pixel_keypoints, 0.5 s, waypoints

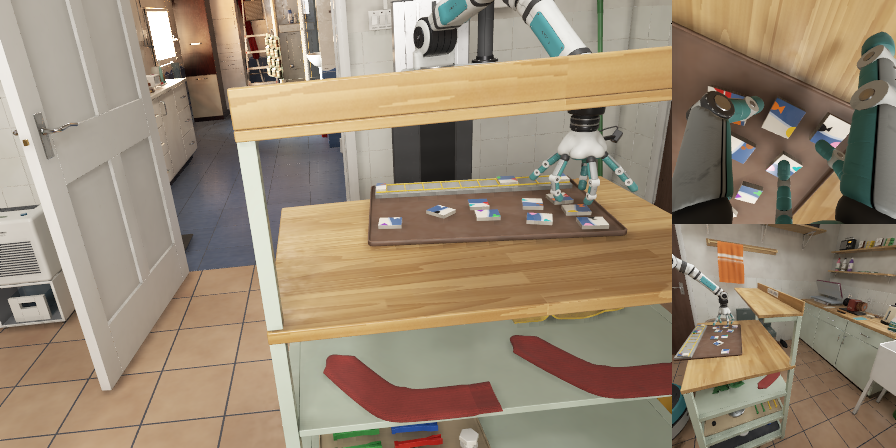R 571 -77 1207, 9 92 38, -57 36 -74, 85, tips 0 -51 147, 110 -36 132, 30 41 146, -30 41 146, -112 -36 130. Base. Camera 496, -9 -92 -38

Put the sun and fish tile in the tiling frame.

R742377503758446479717457526t500500500i502499498m500500500r500500500l500500500
